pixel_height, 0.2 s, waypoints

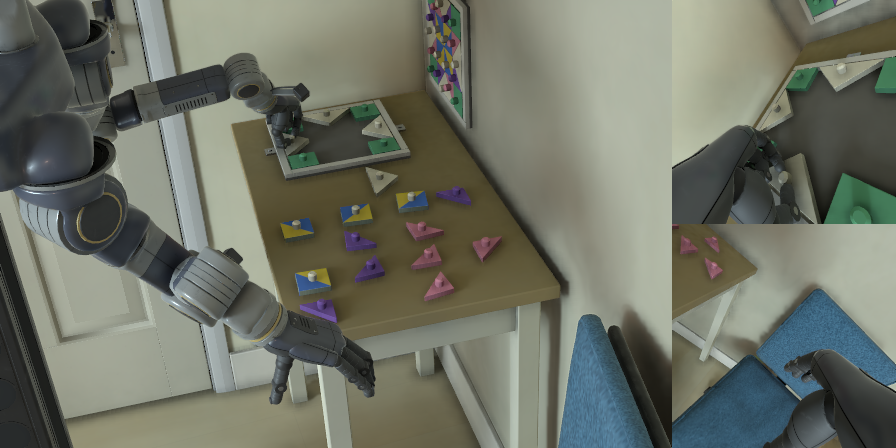R -103 909 1029, 0 100 0, 98 0 21, 96, tips 15 -12 123, 21 106 124, 4 106 125, -13 107 122, -28 104 102. L -183 987 1871, 2 100 4, -38 4 -92, 7, tips 18 -30 107, 18 -61 108, 6 -44 68, -10 -41 61, -22 -40 55. Base. Camera 1001, -5 54 84, 100 9 0

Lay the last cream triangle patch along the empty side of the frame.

R319386092500500500500 L289141014500500500503t500501499i499497500m500500503r500501502l500500502 B500500500
